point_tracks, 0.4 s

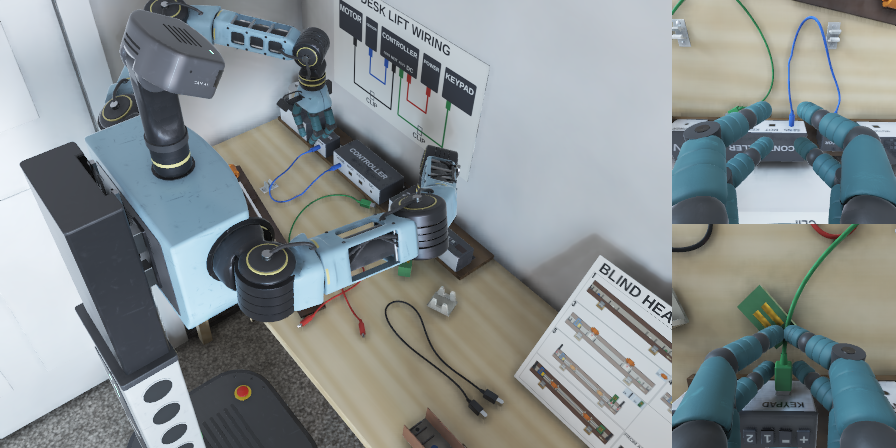R 175 48 1475, -17 78 60, -61 -56 56, 0, tips 19 -7 131, 19 8 131, -19 15 131, -19 -15 131. L -51 -213 1517, 0 69 72, -61 -57 55, 20, tips 18 18 131, 19 -18 131, -19 -18 131, -19 17 131. Base. Camera 1142, 0 -69 -72
0: (425.4, 201.6, 1.403)
1: (415.1, 246.6, 1.469)
2: (409.2, 241.5, 1.480)
3: (0.019, -0.007, 0.131)
4: (0.019, 0.008, 0.131)
5: (-0.019, 0.015, 0.131)
6: (-0.019, -0.015, 0.131)
10: (311.6, 88.0, 1.430)
11: (307.9, 127.1, 1.528)
12: (318.1, 135.8, 1.506)
13: (0.018, 0.018, 0.131)
14: (0.019, -0.018, 0.131)
15: (-0.019, -0.018, 0.131)
16: (-0.019, 0.017, 0.131)
base: (0.000, 0.000, 0.000)

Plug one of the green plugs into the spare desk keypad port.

0: (428.0, 200.4, 1.405)
1: (417.5, 245.4, 1.472)
2: (411.6, 240.3, 1.483)
3: (0.019, 0.016, 0.116)
4: (0.019, -0.027, 0.106)
5: (-0.019, -0.023, 0.108)
6: (-0.019, 0.023, 0.107)
10: (311.5, 88.1, 1.430)
11: (307.8, 127.1, 1.528)
12: (318.0, 135.8, 1.505)
14: (0.019, -0.019, 0.131)
16: (-0.019, 0.018, 0.131)
base: (0.000, 0.000, 0.001)
